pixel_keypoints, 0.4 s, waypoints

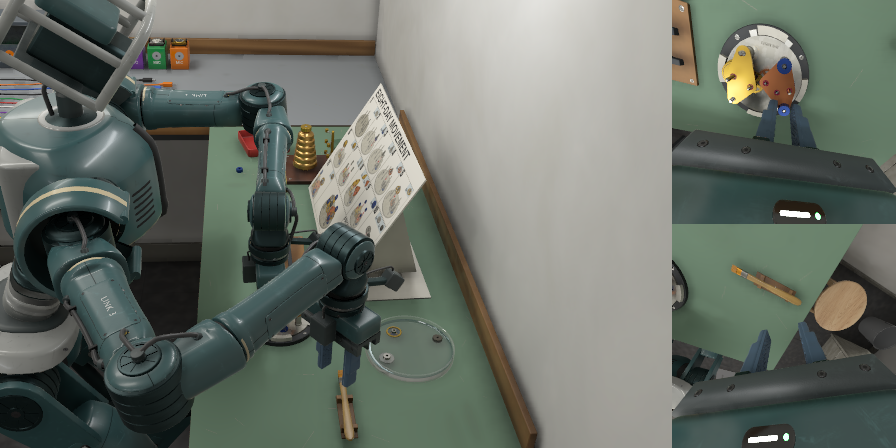R 1 209 1133, -5 83 55, 70 42 -57, 40. L -117 153 1362, -5 83 55, 15 55 -82, 19. Base. Camera 935, 5 -84 -55

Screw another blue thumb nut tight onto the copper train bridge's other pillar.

R505616499 L433544499443633506423623492 B500500500
